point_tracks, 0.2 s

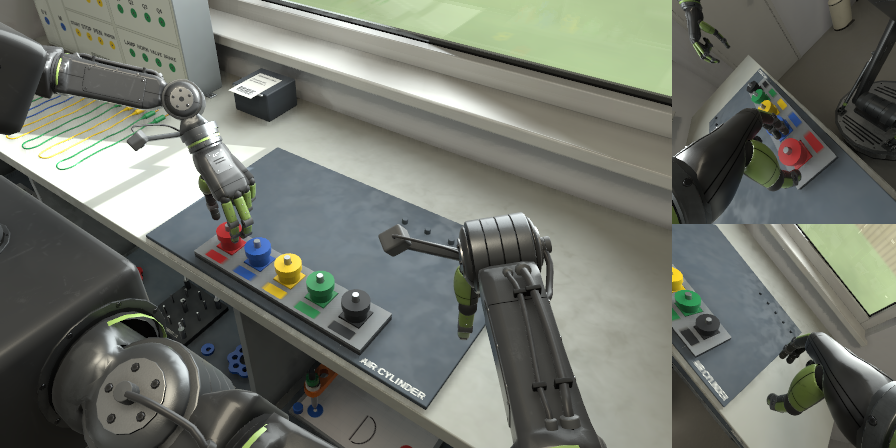R 170 108 716, 2 77 64, 30 -62 73, 58, tips 15 10 124, 24 83 125, 6 83 125, -10 40 66, -21 40 59. L -194 -1 989, 1 76 64, -66 -48 58, 59, tips 15 -10 124, 24 -83 126, 6 -84 125, -10 -40 66, -22 -39 59. Base. Camera 709, -2 -76 -65
0: (481.0, 237.0, 0.639)
1: (463.2, 330.2, 0.687)
2: (470.7, 285.8, 0.744)
3: (0.015, 0.010, 0.124)
4: (0.024, 0.083, 0.125)
5: (0.006, 0.083, 0.125)
6: (-0.010, 0.040, 0.066)
7: (-0.021, 0.040, 0.059)
10: (216.0, 166.6, 0.912)
11: (214.2, 212.3, 1.012)
12: (238.5, 233.4, 0.966)
13: (0.015, -0.010, 0.124)
14: (0.024, -0.083, 0.126)
15: (0.006, -0.084, 0.125)
16: (-0.010, -0.040, 0.066)
17: (-0.022, -0.039, 0.059)
base: (0.000, 0.000, 0.000)

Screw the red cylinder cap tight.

0: (480.7, 237.0, 0.639)
1: (463.0, 330.1, 0.687)
2: (470.4, 285.8, 0.744)
4: (0.023, 0.084, 0.125)
10: (215.4, 166.6, 0.911)
11: (208.3, 216.5, 1.003)
12: (244.5, 229.1, 0.974)
14: (0.024, -0.084, 0.126)
16: (-0.010, -0.041, 0.066)
